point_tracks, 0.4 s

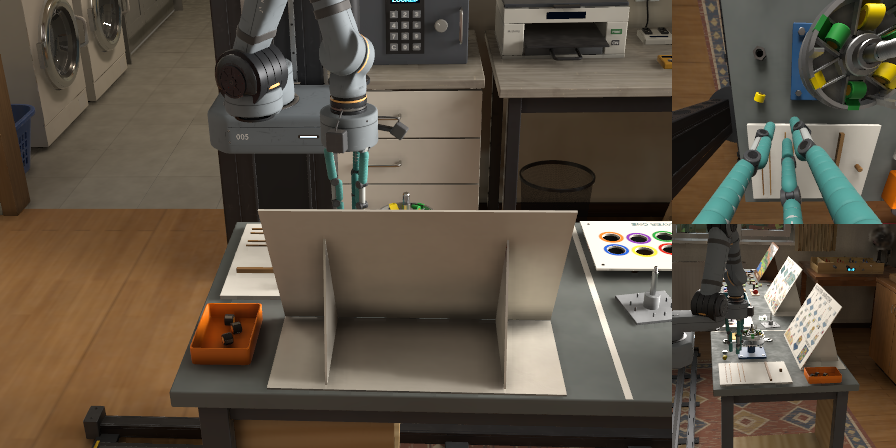R 29 -19 1671, 4 90 43, 62 32 -71, 28. Base. Camera 1593, -4 -89 -45
0: (349.0, 150.9, 1.619)
1: (342.7, 208.6, 1.688)
2: (359.6, 216.8, 1.654)
base: (0.000, 0.000, 0.000)

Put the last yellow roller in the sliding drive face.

0: (363.4, 144.7, 1.655)
1: (357.5, 200.9, 1.725)
2: (372.9, 209.4, 1.689)
